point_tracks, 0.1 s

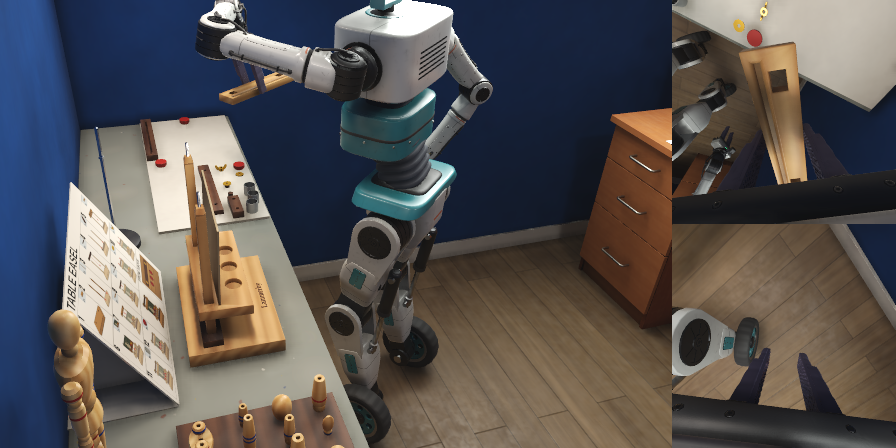R 269 12 2300, -3 84 54, 50 -45 74, 42. L -245 -413 1940, 18 65 74, -79 -35 50, 55. Base. Camera 1728, 3 -84 -54
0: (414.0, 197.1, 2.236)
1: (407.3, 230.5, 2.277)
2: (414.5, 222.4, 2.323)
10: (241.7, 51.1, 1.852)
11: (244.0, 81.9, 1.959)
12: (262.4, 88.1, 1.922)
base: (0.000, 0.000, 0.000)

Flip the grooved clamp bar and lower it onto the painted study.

0: (414.1, 197.1, 2.235)
1: (407.3, 230.4, 2.277)
2: (414.5, 222.3, 2.323)
10: (241.6, 51.0, 1.851)
11: (245.1, 82.2, 1.956)
12: (261.1, 87.5, 1.924)
base: (0.000, 0.000, 0.075)
